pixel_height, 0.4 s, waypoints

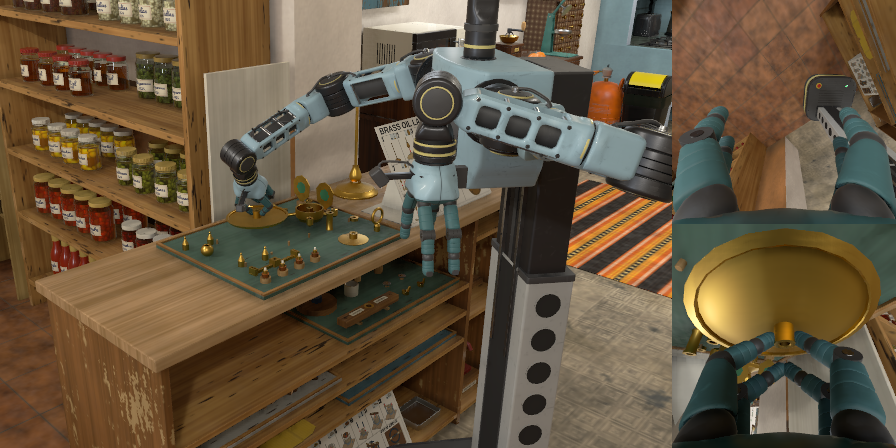R -198 659 1773, 14 79 60, -97 0 23, 14, tips 18 -15 129, 19 16 131, -19 5 126, -19 -5 126. L 141 416 954, 0 100 0, -16 0 99, 112, tips 19 66 131, 19 -66 131, -19 -66 131, -19 66 131. Base. Camera 751, 1 37 93, 100 -1 0

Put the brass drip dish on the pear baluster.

R273174161500502500486t500526485i499458470m500472480r500527479 L428246335500500500500 B500500500
